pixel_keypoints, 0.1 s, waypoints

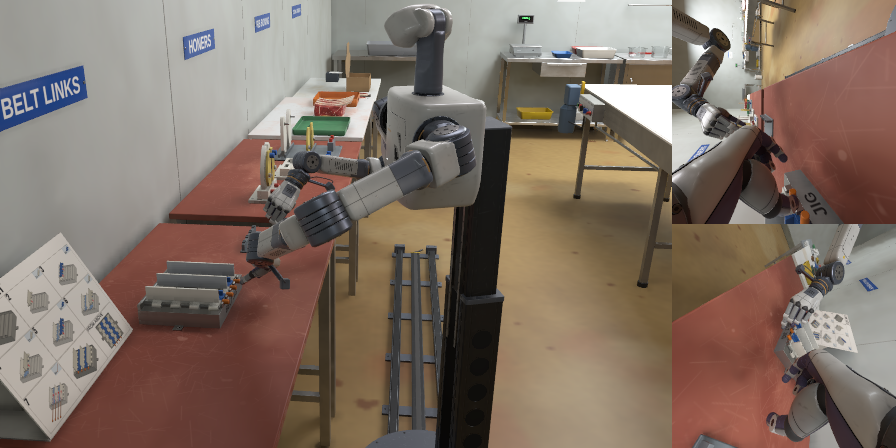R -187 7 2000, -47 79 40, -19 35 -92, 30, tips 15 16 124, 15 78 125, 6 44 74, -10 40 66, -21 39 60. L -225 148 1804, -56 54 62, -56 30 -77, 32, tips 8 -11 125, 15 -71 126, 6 -43 75, -10 -40 66, -22 -39 59. Base. Camera 848, 0 -93 -36

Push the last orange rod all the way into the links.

R455455500440499497437505502t500500500i500501500m500500500r500500500l500500500 L460534439431575443441565441t506495500i500494500m500500499r500500498l501500500 B500500500
